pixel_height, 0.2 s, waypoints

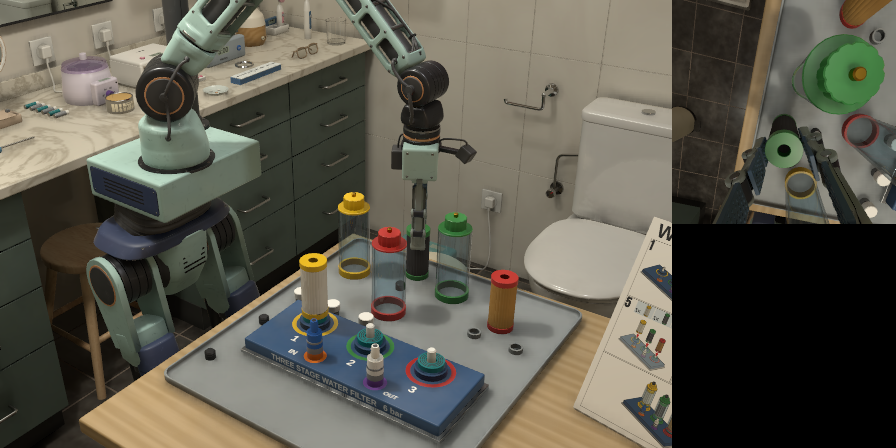R 139 695 1286, 0 100 0, -14 0 -99, 43. Base. Camera 794, -1 47 88, 100 2 0

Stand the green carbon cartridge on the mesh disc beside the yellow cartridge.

R418220121500500500495 B500500500
